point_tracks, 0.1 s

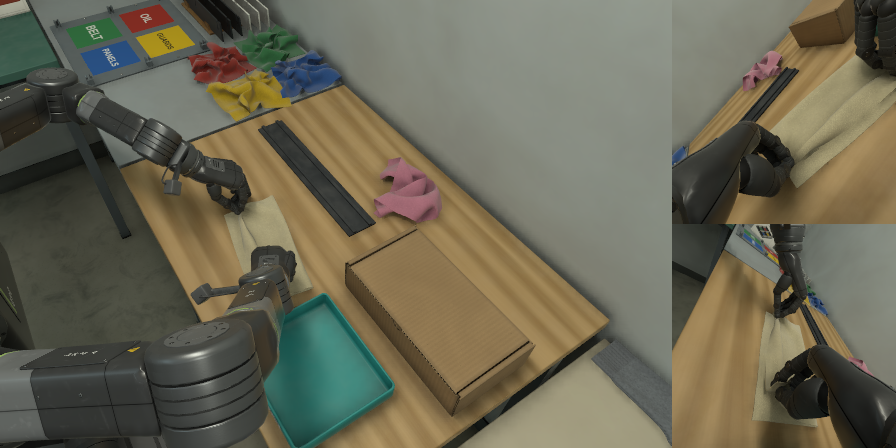R -130 115 985, -2 51 86, -9 -86 51, 0, tips 17 49 121, 27 54 126, 4 53 125, -13 48 122, -28 50 110. L -222 -34 1114, 3 65 76, -97 19 -12, 0, tips 16 -50 119, 23 -55 124, 4 -52 123, -12 -51 122, -27 -53 110. Base. Camera 841, 0 -65 -76
0: (259.9, 254.3, 0.882)
1: (266.9, 288.0, 0.980)
2: (266.7, 278.4, 0.991)
3: (0.017, 0.049, 0.121)
4: (0.027, 0.054, 0.126)
5: (0.004, 0.053, 0.125)
6: (-0.013, 0.048, 0.122)
7: (-0.028, 0.050, 0.110)
10: (221.0, 166.5, 1.023)
11: (227.5, 208.1, 1.113)
12: (236.7, 206.3, 1.115)
13: (0.016, -0.050, 0.119)
14: (0.023, -0.055, 0.124)
15: (0.004, -0.052, 0.123)
16: (-0.012, -0.051, 0.122)
17: (-0.027, -0.053, 0.110)
base: (0.000, 0.000, 0.000)

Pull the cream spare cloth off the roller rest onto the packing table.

0: (259.8, 254.2, 0.883)
1: (266.8, 287.9, 0.980)
2: (266.6, 278.4, 0.991)
3: (0.019, 0.069, 0.111)
4: (0.020, 0.038, 0.118)
5: (0.004, 0.045, 0.121)
10: (220.9, 166.7, 1.023)
11: (227.3, 208.3, 1.113)
12: (236.6, 206.5, 1.116)
13: (0.019, -0.066, 0.111)
14: (0.020, -0.041, 0.118)
15: (0.005, -0.047, 0.121)
17: (-0.027, -0.054, 0.110)
